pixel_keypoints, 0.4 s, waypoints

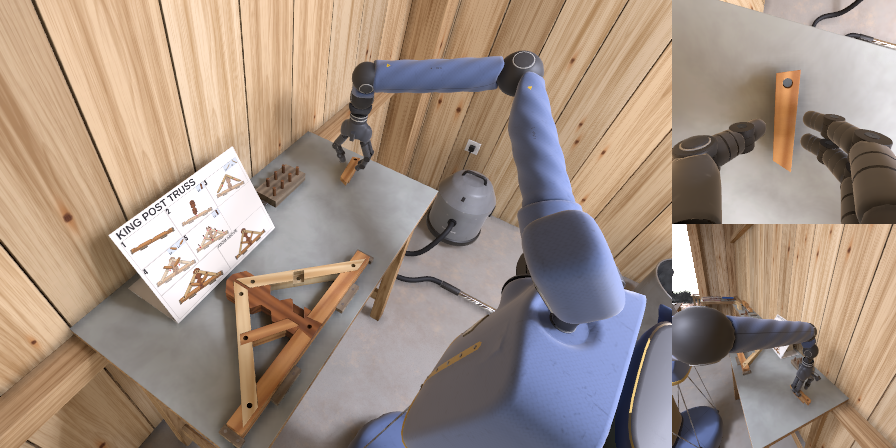R 57 -235 1501, -10 66 74, 93 34 -17, 43, tips 0 -33 177, 15 32 178, -15 32 178. Base. Camera 1024, 10 -66 -74

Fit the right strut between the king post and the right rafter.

R518376517506410515519417516t500504500i500495500m500496500 B500501500
